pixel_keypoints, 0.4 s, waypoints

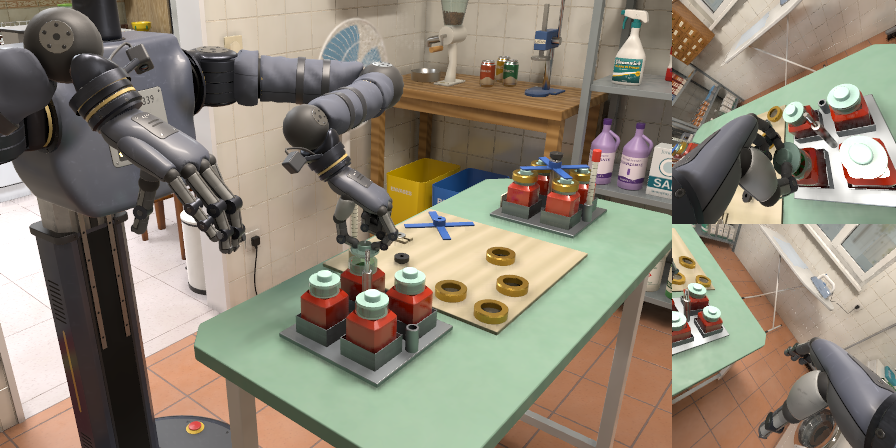R -164 6 681, 1 92 39, 96 9 -26, 96, tips 15 -12 123, 21 106 124, 4 106 125, -13 107 122, -28 104 102. L 49 43 1018, 1 92 39, -95 -11 29, 10, tips 18 -29 107, 18 -63 108, 6 -45 63, -10 -43 56, -22 -42 51. Base. Camera 557, -1 -92 -39

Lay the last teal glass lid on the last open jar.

R338345501 L528441501522542500533544502t500494497i501509496m500500500r500500500l501501501 B500500500
